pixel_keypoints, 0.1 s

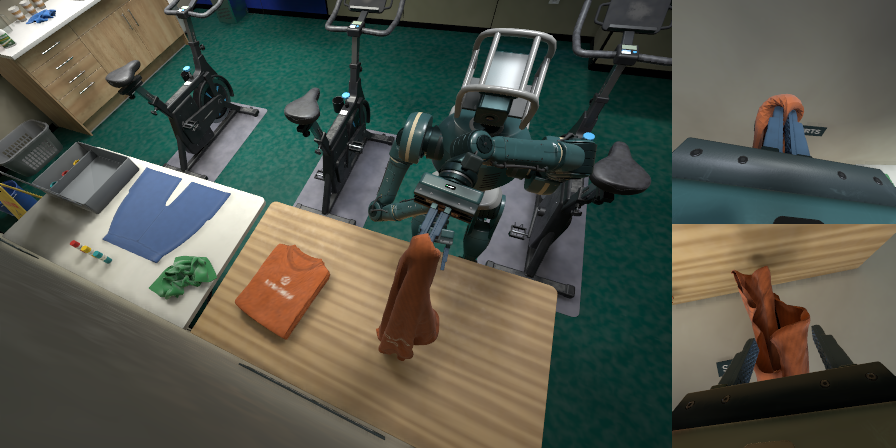R 307 131 1031, -19 98 -1, 95 18 -26, 71. L 158 33 560, -49 85 -20, -84 -40 37, 5. Base. Camera 2079, -13 -52 -85

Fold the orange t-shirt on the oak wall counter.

R599505500 L614443500581523498592529501
